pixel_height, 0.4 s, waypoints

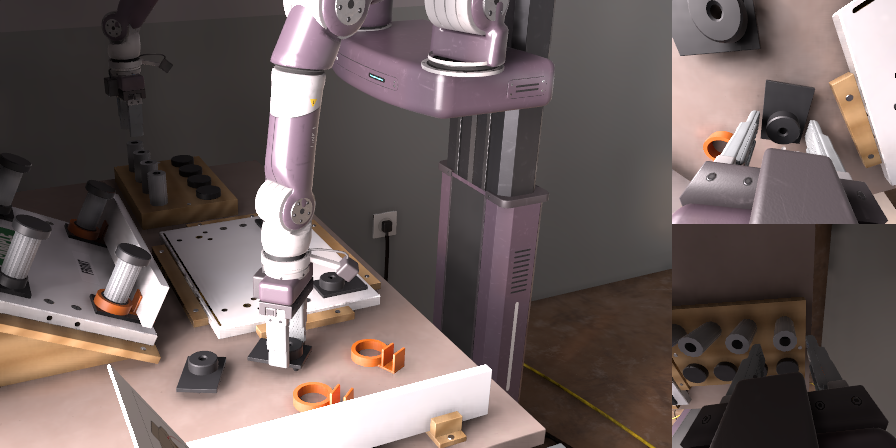R -448 534 1749, 1 100 0, -51 0 86, 56. L -65 643 1027, 0 100 0, 29 0 96, 62. Base. Camera 671, 0 40 92, 100 -1 0

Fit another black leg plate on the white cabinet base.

R131126138 L287344029500500500441 B500500500
